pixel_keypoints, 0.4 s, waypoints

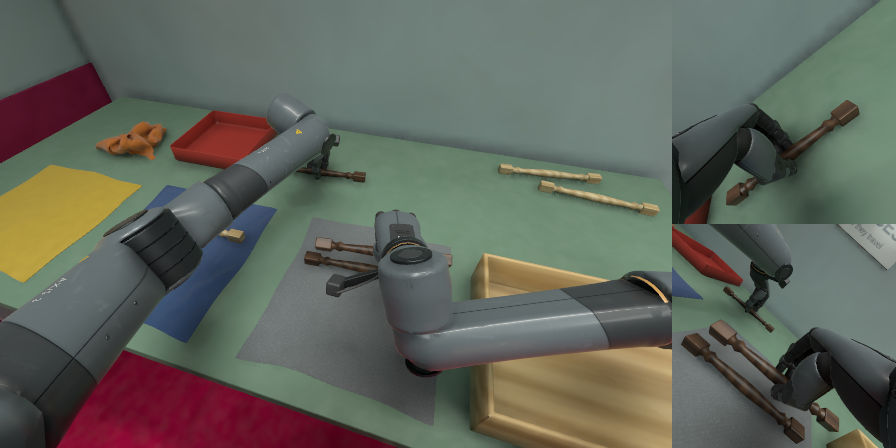R 86 45 553, 6 39 92, 7 -92 39, 16, tips 17 28 123, 25 61 125, 6 60 124, -13 57 121. L -42 -141 807, 2 69 72, -25 70 -67, 16, tips 17 -28 124, 25 -60 126, 6 -61 124, -14 -59 121. Base. Head 3 46. Camera 496, 0 -70 -72

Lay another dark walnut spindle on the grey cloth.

R524540484527576496529558483t500510498i500496499m500498499r500499500 L480354501482421507484414495t501486497i499507497m500501500r500501499 B500500500
